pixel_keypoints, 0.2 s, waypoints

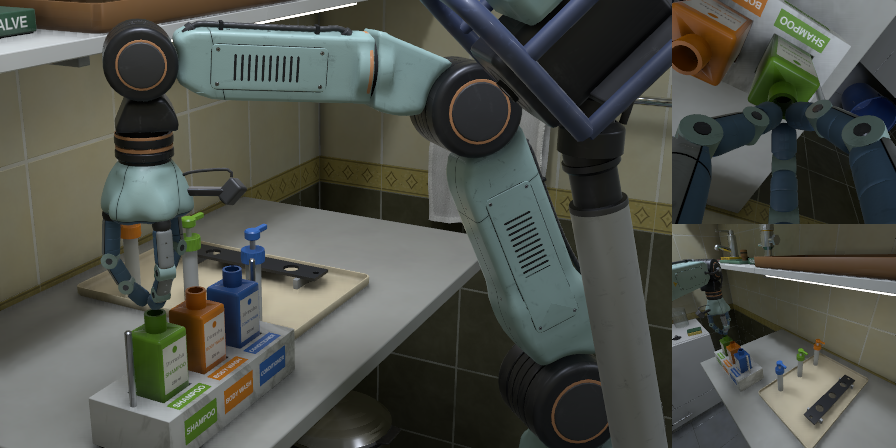R -198 74 1029, -1 95 33, -48 28 -83, 4, tips 0 -10 147, 9 5 146, -8 5 146. Base. Camera 1428, 0 -95 -32

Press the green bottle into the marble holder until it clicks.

R311455505323608502311617506t500500500i500500500m500500500 B500500500
